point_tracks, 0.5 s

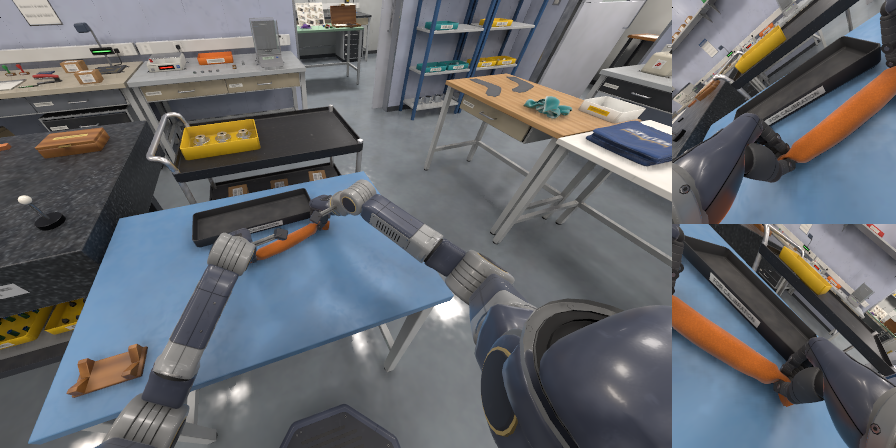R -57 2 774, -13 64 76, -62 -65 44, 0, tips 15 38 125, 18 54 126, 3 50 126, -13 47 121, -28 49 109. L -239 90 691, -1 58 82, 46 73 -51, 0, tips 16 -35 126, 21 -51 126, 4 -49 125, -12 -47 122, -28 -48 109. Base. Camera 1378, 0 -70 -72
0: (320.5, 196.4, 0.683)
1: (319.1, 225.6, 0.770)
2: (315.4, 221.5, 0.779)
3: (0.015, 0.038, 0.125)
4: (0.018, 0.054, 0.126)
5: (0.003, 0.050, 0.126)
6: (-0.013, 0.047, 0.121)
7: (-0.028, 0.049, 0.109)
10: (238.0, 231.2, 0.593)
11: (252.2, 257.2, 0.686)
12: (250.2, 251.6, 0.696)
13: (0.016, -0.035, 0.126)
14: (0.021, -0.051, 0.126)
15: (0.004, -0.049, 0.125)
16: (-0.012, -0.047, 0.122)
17: (-0.028, -0.048, 0.109)
base: (0.000, 0.000, 0.000)

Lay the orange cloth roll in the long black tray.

0: (320.2, 191.9, 0.673)
1: (318.9, 222.0, 0.760)
2: (315.2, 217.9, 0.769)
3: (0.022, 0.086, 0.096)
4: (0.018, 0.026, 0.111)
5: (0.006, 0.034, 0.118)
10: (235.8, 226.4, 0.583)
11: (250.4, 253.7, 0.675)
12: (248.4, 248.1, 0.685)
13: (0.023, -0.085, 0.096)
14: (0.018, -0.024, 0.112)
15: (0.005, -0.036, 0.118)
